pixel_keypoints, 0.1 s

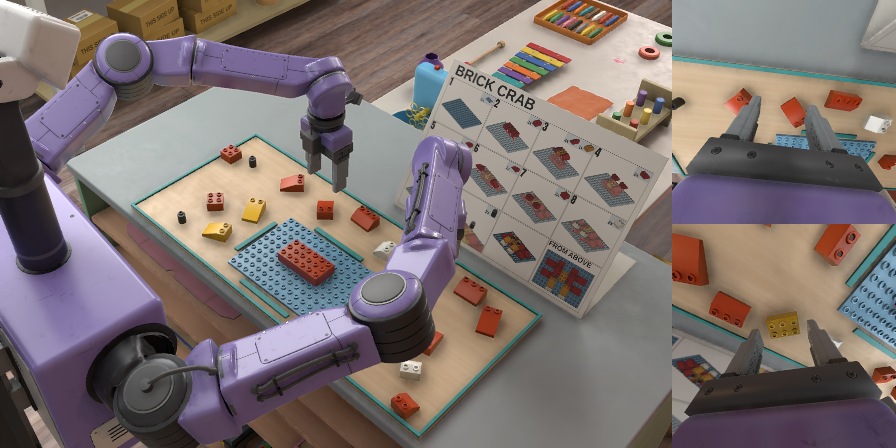R 162 60 1320, -1 73 68, -100 -3 3, 62. L -18 -93 1465, 0 73 69, 67 51 -54, 62. Base. Camera 1004, 0 -73 -68

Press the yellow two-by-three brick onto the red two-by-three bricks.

R598476504616553503569552503 L489350500
